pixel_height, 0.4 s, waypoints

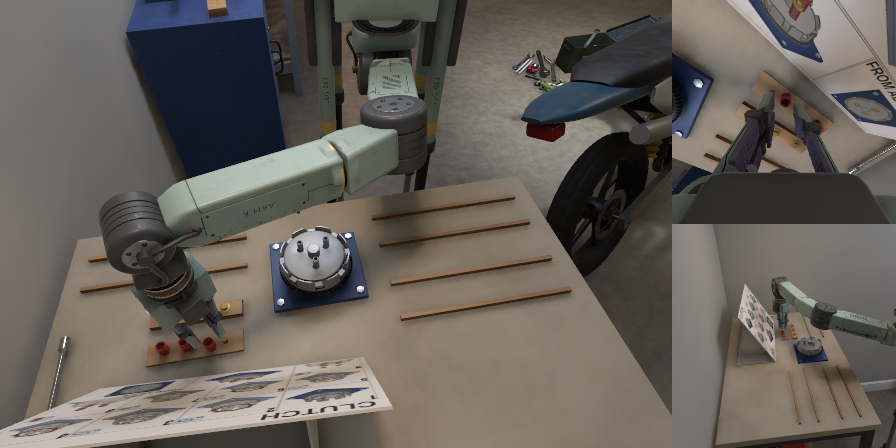R -229 592 282, 0 100 0, -69 0 -72, 24. Base. Camera 661, -3 77 64, 100 4 0

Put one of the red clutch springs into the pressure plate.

R205338042 B500500500
